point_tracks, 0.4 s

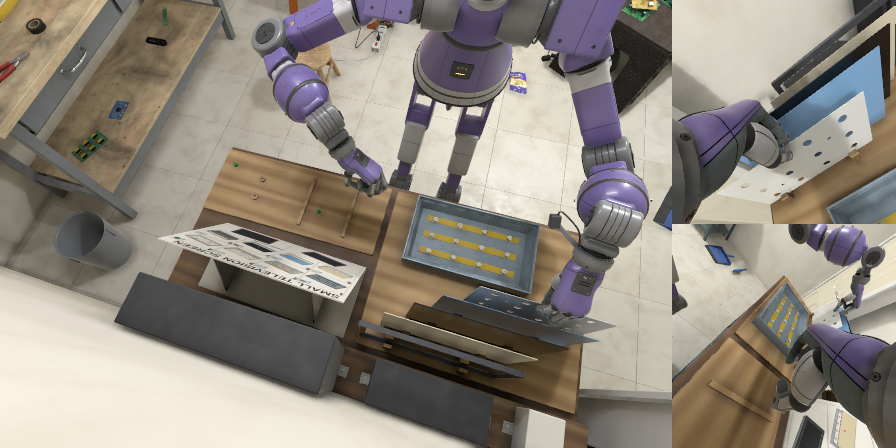R 72 -83 989, -3 63 77, 94 29 -20, 17, tips 17 24 106, 17 69 107, 7 44 74, -10 41 66. L 442 173 804, 3 47 88, 36 -83 42, 0, tips 15 -41 124, 23 -53 125, 6 -52 125, -10 -40 59. Camera 1853, -7 -38 -92
0: (367.5, 155.2, 0.896)
1: (356.1, 189.0, 0.992)
2: (369.7, 192.9, 0.985)
3: (0.017, 0.024, 0.106)
4: (0.017, 0.069, 0.107)
5: (0.007, 0.044, 0.074)
6: (-0.010, 0.041, 0.066)
10: (574.6, 286.9, 0.698)
11: (545.6, 300.7, 0.808)
12: (544.4, 309.5, 0.799)
13: (0.015, -0.041, 0.124)
14: (0.023, -0.053, 0.125)
15: (0.006, -0.052, 0.125)
16: (-0.010, -0.040, 0.059)

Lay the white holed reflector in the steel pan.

0: (367.5, 155.2, 0.896)
1: (356.1, 189.0, 0.993)
2: (369.8, 192.9, 0.985)
3: (0.016, 0.025, 0.106)
5: (0.007, 0.044, 0.073)
6: (-0.010, 0.041, 0.065)
10: (579.8, 273.3, 0.666)
11: (548.9, 288.4, 0.777)
12: (547.5, 297.4, 0.769)
13: (0.016, -0.056, 0.118)
14: (0.022, -0.045, 0.122)
15: (0.006, -0.046, 0.121)
16: (-0.010, -0.042, 0.057)
